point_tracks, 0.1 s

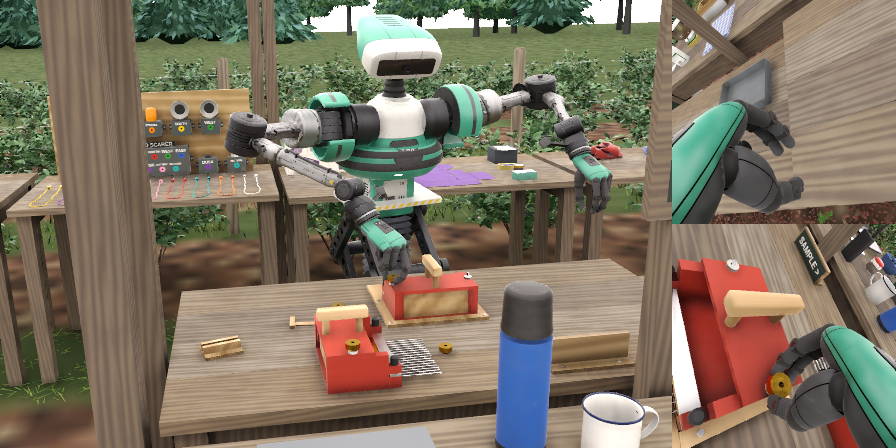R 129 119 1615, 2 96 28, 80 15 -59, 18, tips 15 31 124, 24 64 125, 6 63 124, -10 43 56, -22 42 51. L 676 -48 1883, 4 96 29, -44 -24 86, 32, tips 15 -23 124, 24 -70 126, 6 -70 125, -10 -40 66, -21 -39 59. Base. Camera 1505, -3 -96 -28
0: (391.3, 224.8, 1.581)
1: (384.4, 273.4, 1.626)
2: (398.2, 276.7, 1.604)
3: (0.015, 0.031, 0.124)
4: (0.024, 0.064, 0.125)
5: (0.006, 0.063, 0.124)
6: (-0.010, 0.043, 0.056)
7: (-0.022, 0.042, 0.051)
10: (590.7, 161.1, 1.849)
11: (580.6, 203.1, 1.905)
12: (595.2, 207.3, 1.860)
13: (0.015, -0.023, 0.124)
14: (0.024, -0.070, 0.126)
15: (0.006, -0.070, 0.125)
16: (-0.010, -0.040, 0.066)
17: (-0.021, -0.039, 0.059)
base: (0.000, 0.000, 0.000)

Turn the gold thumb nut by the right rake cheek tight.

0: (391.8, 224.5, 1.581)
1: (388.8, 273.3, 1.624)
2: (394.8, 276.1, 1.606)
3: (0.020, 0.065, 0.109)
4: (0.021, 0.045, 0.118)
5: (0.005, 0.048, 0.118)
6: (-0.010, 0.044, 0.056)
7: (-0.021, 0.041, 0.051)
10: (590.7, 160.9, 1.849)
11: (580.6, 203.0, 1.905)
12: (595.2, 207.2, 1.860)
14: (0.024, -0.071, 0.125)
15: (0.006, -0.071, 0.125)
16: (-0.010, -0.040, 0.065)
